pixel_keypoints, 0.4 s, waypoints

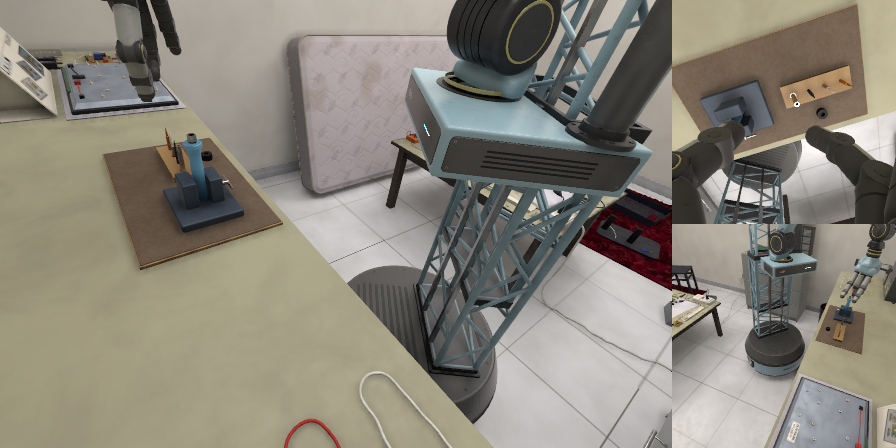R -306 -246 538, -12 74 67, -25 -67 70, 59, tips 0 -51 176, 30 119 162, 0 32 178, -30 119 162. Camera 1209, 10 -78 -61

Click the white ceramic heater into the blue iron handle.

R297181664308298668330286623t500518500i500505495m500491500r500505495
